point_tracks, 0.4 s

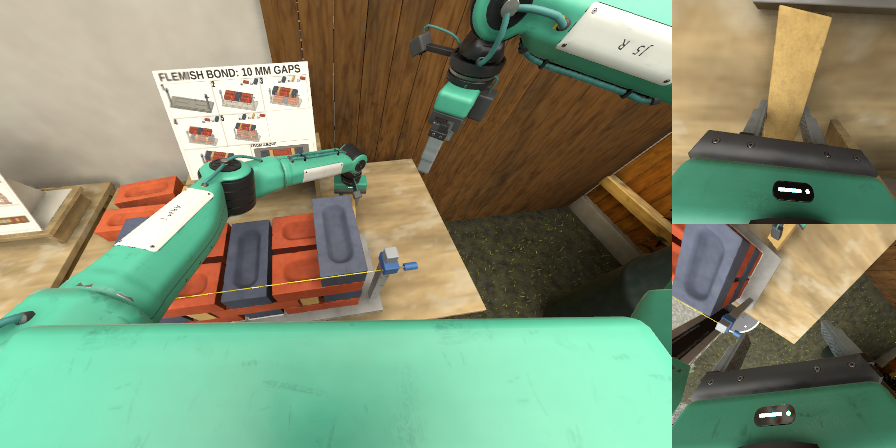R 193 -144 429, -1 55 83, 57 -68 46, 105. L 49 -84 859, 0 56 83, -100 0 0, 46. Base. Head -1 56. Camera 737, 0 -56 -83
0: (466.8, 79.3, 0.329)
1: (423.0, 166.1, 0.400)
2: (446.9, 131.3, 0.457)
10: (349.5, 178.5, 0.760)
11: (339.2, 201.1, 0.859)
12: (356.5, 201.2, 0.859)
base: (0.000, 0.000, 0.000)
head: (-0.014, 0.976)

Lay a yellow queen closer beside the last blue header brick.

0: (466.5, 79.1, 0.328)
1: (422.6, 166.2, 0.399)
2: (446.6, 131.2, 0.456)
10: (352.3, 159.2, 0.690)
11: (341.9, 186.1, 0.790)
12: (357.8, 186.2, 0.790)
